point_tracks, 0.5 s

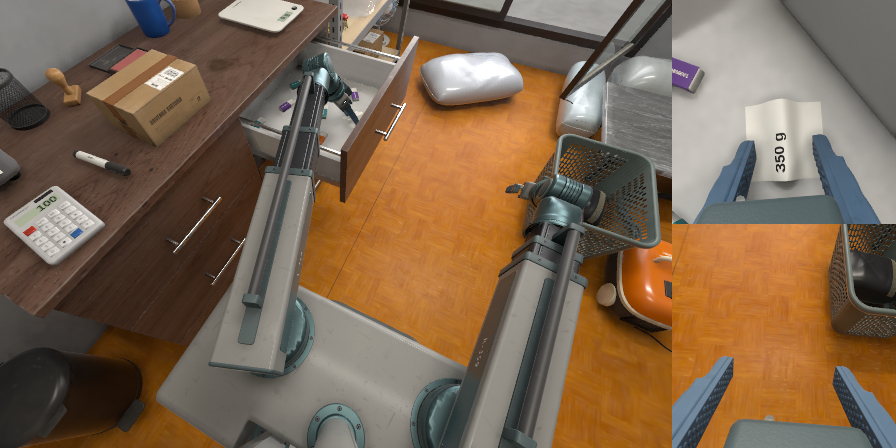R 510 -75 765, 34 -9 94, 88 37 -29, 80. L 53 -354 952, 41 18 89, 56 72 -41, 45. Camera 667, 0 -50 -87
0: (541.1, 194.6, 0.653)
1: (506.5, 188.5, 0.780)
2: (546.9, 201.2, 0.751)
10: (336.4, 95.2, 0.845)
11: (356.8, 121.9, 0.939)
12: (345.4, 110.7, 0.965)

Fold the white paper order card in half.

0: (540.8, 194.6, 0.654)
1: (506.3, 188.5, 0.780)
2: (546.7, 201.1, 0.751)
10: (335.7, 94.9, 0.844)
11: (356.6, 121.1, 0.938)
12: (345.3, 110.0, 0.964)
